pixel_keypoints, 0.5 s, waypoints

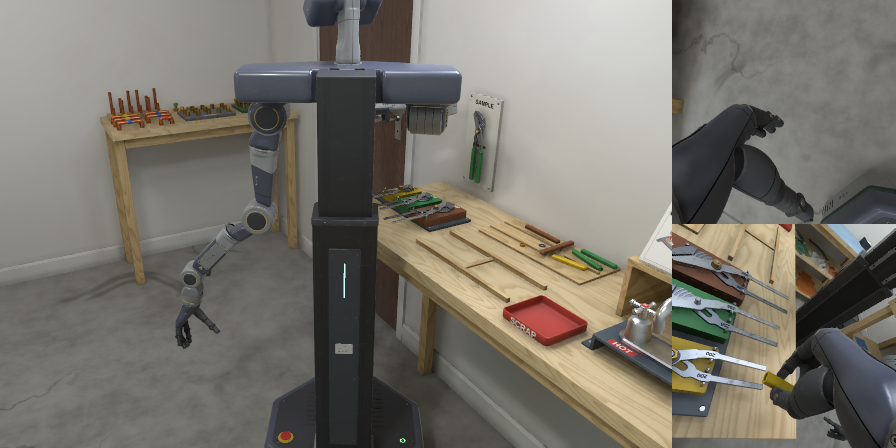R 99 -161 1952, 0 91 41, 18 40 -90, 4, tips 15 34 124, 16 59 126, 7 45 63, -10 43 56, -22 42 51. L -435 363 1911, 47 85 26, 86 -36 -36, 96, tips 15 12 123, 21 -106 124, 4 -106 125, -13 -107 122, -28 -104 102. Base. Camera 1612, 0 -91 -41

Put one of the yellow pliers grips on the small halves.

R520399499519449496520452502t501512496i502489497m500499501r500500500l500500500 L347620500 B500500500
